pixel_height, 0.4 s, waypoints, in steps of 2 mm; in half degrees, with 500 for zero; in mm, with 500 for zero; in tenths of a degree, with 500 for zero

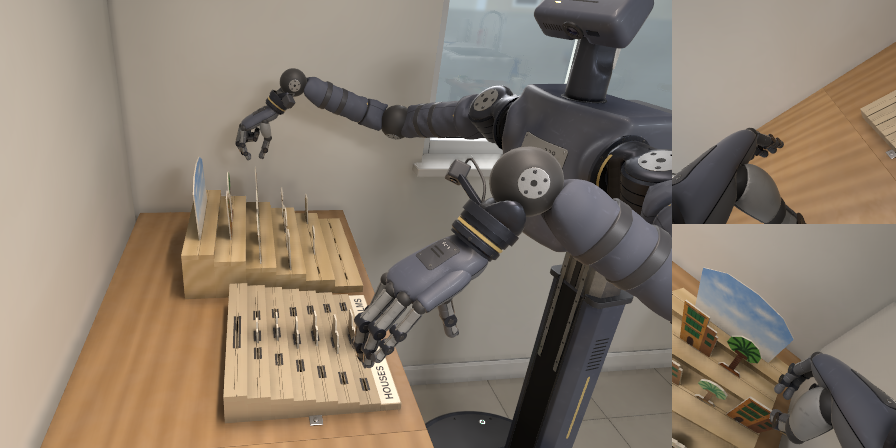R -198 479 1364, 0 100 0, -99 0 -15, 20, tips 15 29 124, 24 64 126, 6 64 125, -10 40 66, -22 39 60. L 106 386 486, 0 100 0, 95 0 31, 96, tips 15 12 123, 21 -106 124, 4 -106 125, -13 -107 122, -28 -104 102. Base. Camera 1549, 2 45 89, 100 -6 0

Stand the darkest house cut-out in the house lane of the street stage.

R254160524500500500499t500500500i500500500m499499500r500500500l500500500 L407336582 B500500500
